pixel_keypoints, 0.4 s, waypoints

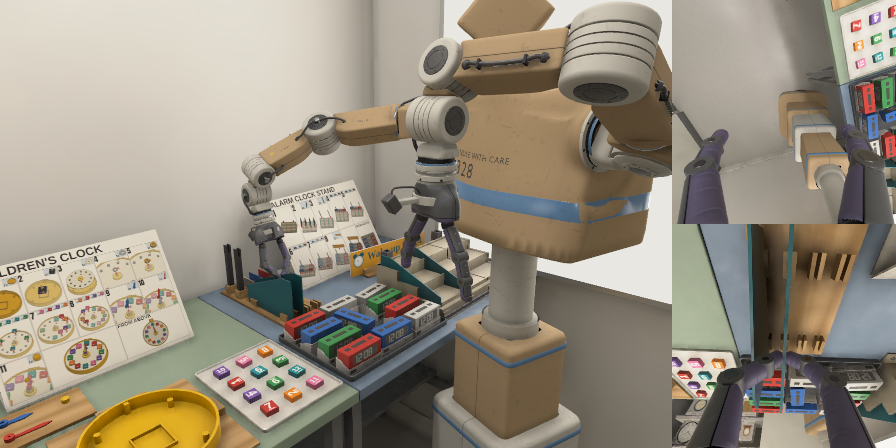R -156 141 1369, 27 96 3, 72 -22 66, 0, tips 0 -8 145, 0 7 146. L 151 78 762, 4 96 28, -45 -24 86, 126, tips 0 75 146, 0 -74 147. Base. Camera 636, -3 -96 -29

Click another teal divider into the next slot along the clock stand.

R427436469433501465440499463t500515493i500478488 L598462499569553499628599499 B500500500
